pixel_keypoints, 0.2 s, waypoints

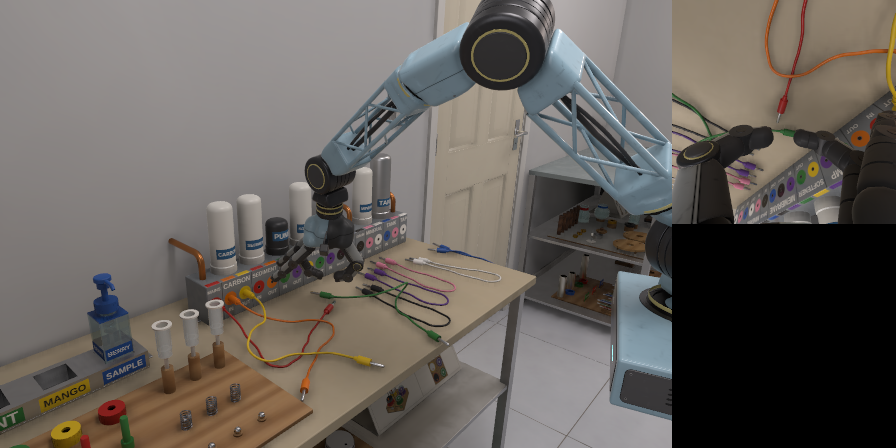R -18 129 1221, -2 87 50, -99 -10 13, 24, tips 0 -25 158, 30 121 161, 0 22 159, -30 123 159. Base. Camera 1415, 0 -95 -33

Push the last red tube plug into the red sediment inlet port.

R490521499501587498481581505t500499500i500504496m500502501r500502498 B500500500
